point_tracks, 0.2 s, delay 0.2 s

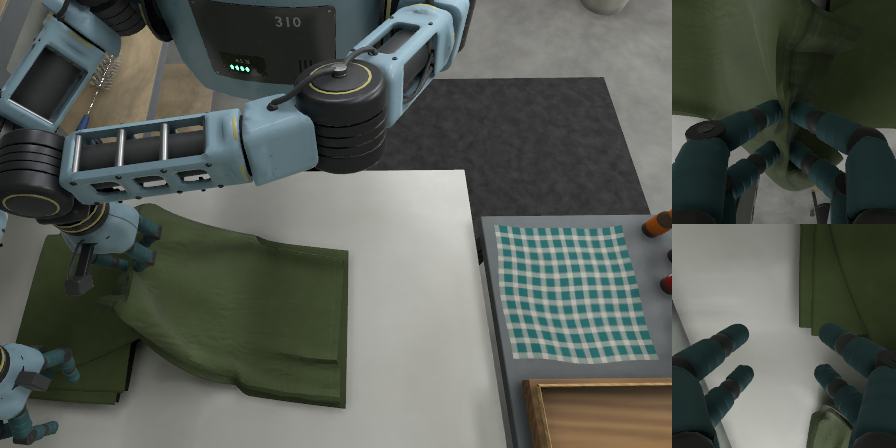R -399 243 594, -1 57 82, 8 -82 57, 50, tips 18 -33 131, 19 33 131, -19 33 131, -19 -33 131. L -289 42 617, 0 41 91, -100 0 1, 0, tips 18 10 129, 19 -7 130, -19 -9 130, -19 9 130. Base. Camera 790, 0 -41 -91
0: (-9.8, 374.1, 0.495)
1: (34.5, 426.1, 0.574)
2: (58.2, 372.6, 0.614)
3: (0.018, -0.033, 0.131)
4: (0.019, 0.033, 0.131)
5: (-0.019, 0.033, 0.131)
6: (-0.019, -0.033, 0.131)
10: (90.2, 217.5, 0.508)
11: (126.9, 252.4, 0.618)
12: (141.0, 252.5, 0.617)
13: (0.018, 0.010, 0.129)
14: (0.019, -0.007, 0.130)
15: (-0.019, -0.009, 0.130)
16: (-0.019, 0.009, 0.130)
base: (0.000, 0.000, 0.000)

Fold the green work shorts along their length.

0: (-9.7, 374.0, 0.495)
1: (34.5, 426.0, 0.574)
2: (58.2, 372.6, 0.614)
4: (0.019, 0.032, 0.130)
6: (-0.019, -0.034, 0.131)
10: (97.5, 215.6, 0.505)
11: (132.8, 251.0, 0.614)
12: (146.8, 251.1, 0.614)
13: (0.018, -0.014, 0.115)
14: (0.019, 0.030, 0.101)
15: (-0.019, 0.028, 0.101)
16: (-0.019, -0.029, 0.100)
